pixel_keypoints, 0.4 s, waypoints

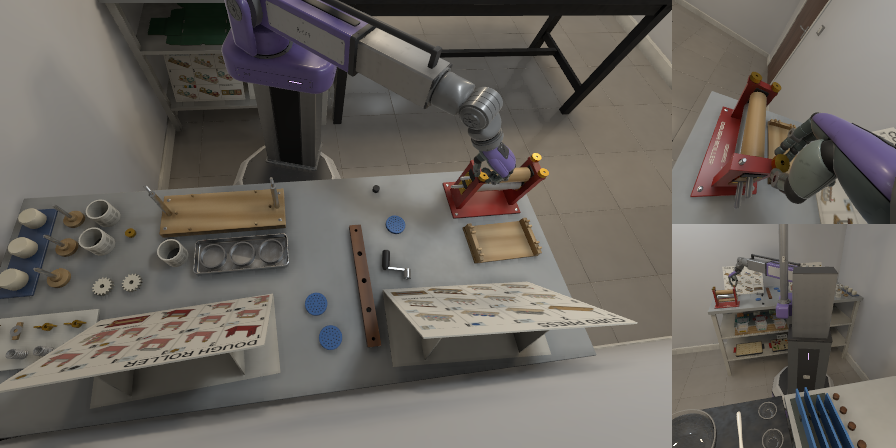R 394 -129 835, -8 42 90, 93 35 -8, 16, tips 15 31 121, 23 62 122, 6 63 122, -9 29 72, -17 31 62. Base. Camera 1705, 7 -43 -90

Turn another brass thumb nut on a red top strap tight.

R672383499645422502649432496t504527487i498488497m500487494r500498494l501500496 B500500500
